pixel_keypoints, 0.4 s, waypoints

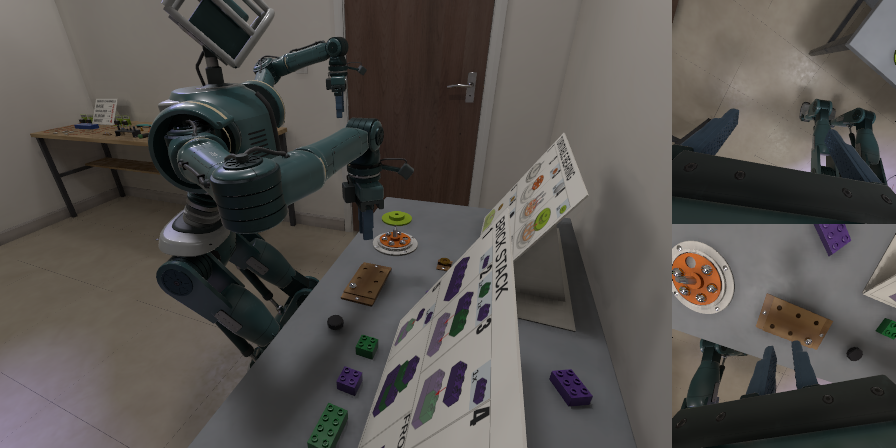R 65 15 758, 6 89 45, 19 44 -88, 21. L 16 -409 1264, 6 89 46, -7 46 -89, 110. Base. Camera 490, -6 -89 -46

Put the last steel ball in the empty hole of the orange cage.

R516487482516554484519570483 L502278500502336500504327500 B500500500
